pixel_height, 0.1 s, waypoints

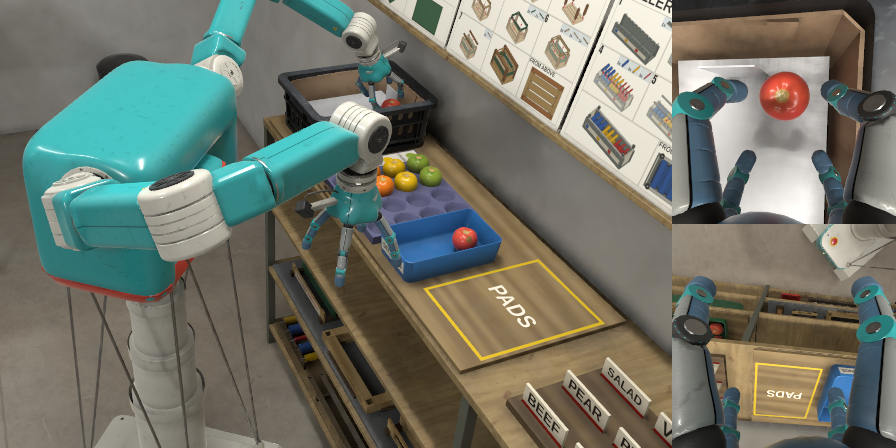R 54 727 972, 0 100 0, 25 0 97, 126, tips 0 -73 123, 72 0 123, 0 72 123, -72 0 123. L 160 860 1840, 36 88 31, 88 -21 -42, 80, tips 0 47 123, 46 0 123, 0 -46 123, -46 0 123. Base. Camera 1011, 2 57 82, 100 -4 0

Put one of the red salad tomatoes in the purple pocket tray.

R350250285m500500500 L383093148500500500499t500500500i500500500m500500500r499500500 B501500499
